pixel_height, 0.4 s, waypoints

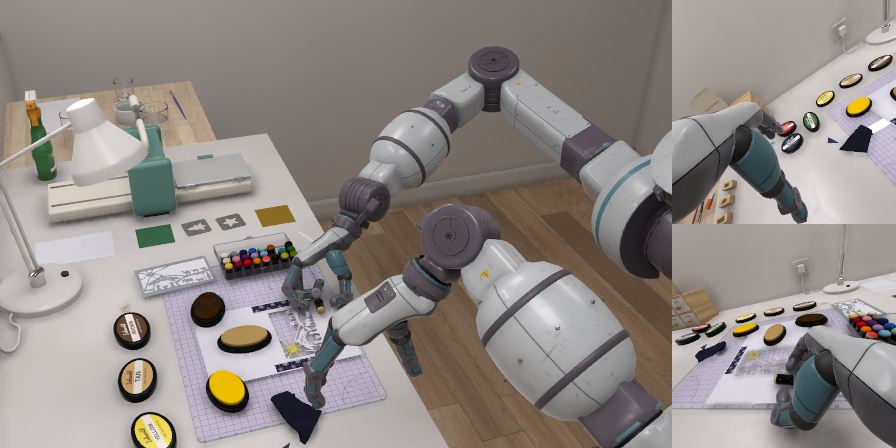R -31 993 1261, 10 71 -70, -99 0 -15, 21, tips 24 29 133, 25 87 135, 8 54 93. L 40 774 831, 0 100 0, 95 0 31, 119, tips 22 14 152, 30 -130 154, 6 -130 154. Camera 1000, 0 53 85, 100 0 0

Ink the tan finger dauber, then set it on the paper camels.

R319308007500500500497t500503500i500497500m500500501 L364376226
